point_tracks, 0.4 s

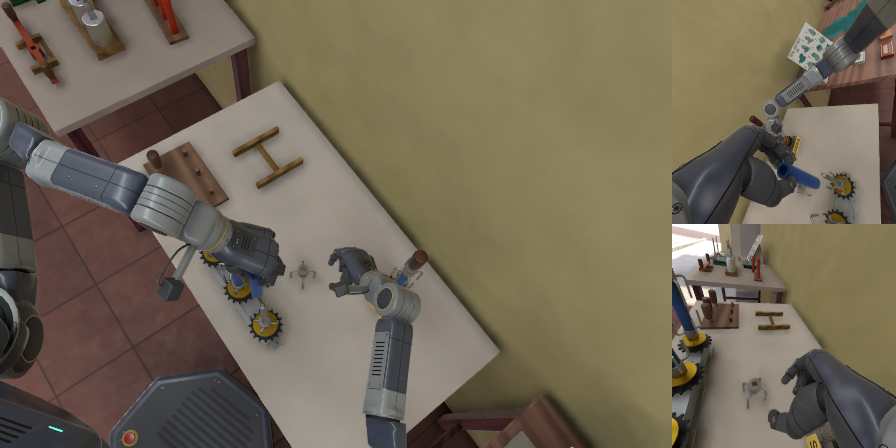R -7 114 1108, -51 34 79, -4 -92 38, 25, tips 15 19 124, 15 74 125, 7 44 74, -10 40 66, -22 39 60. L -139 88 828, -10 38 92, -98 -17 -4, 13, tips 15 -32 124, 24 -60 125, 6 -61 125, -10 -43 56, -22 -42 51. Base. Camera 1946, 10 -38 -92
0: (360.8, 257.5, 1.013)
1: (332.2, 282.1, 1.099)
2: (331.5, 263.2, 1.116)
3: (0.015, 0.019, 0.124)
4: (0.015, 0.074, 0.125)
5: (0.007, 0.044, 0.074)
6: (-0.010, 0.040, 0.066)
7: (-0.022, 0.039, 0.060)
10: (250.0, 251.5, 0.718)
11: (244.5, 272.8, 0.827)
12: (263.8, 276.1, 0.828)
13: (0.015, -0.032, 0.124)
14: (0.024, -0.060, 0.125)
15: (0.006, -0.061, 0.125)
16: (-0.010, -0.043, 0.056)
17: (-0.022, -0.042, 0.051)
base: (0.000, 0.000, 0.000)

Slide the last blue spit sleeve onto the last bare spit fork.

0: (360.8, 257.6, 1.013)
1: (332.3, 282.2, 1.099)
2: (331.5, 263.2, 1.116)
5: (0.007, 0.044, 0.073)
10: (253.7, 267.8, 0.723)
11: (252.8, 287.0, 0.834)
12: (264.3, 288.9, 0.834)
13: (0.016, -0.048, 0.119)
14: (0.022, -0.052, 0.122)
15: (0.006, -0.052, 0.121)
17: (-0.021, -0.041, 0.051)
